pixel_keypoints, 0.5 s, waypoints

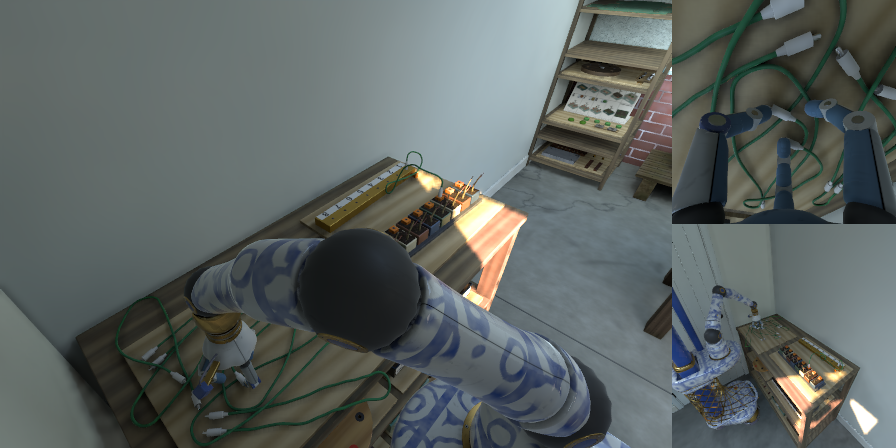R -187 289 704, 0 75 66, -72 -46 52, 48, tips 0 -25 145, 31 18 146, -31 17 146. Base. Camera 1537, -3 -78 -63

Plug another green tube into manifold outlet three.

R391658485414729484392691489t500492501i498499500m503499501 B500500500
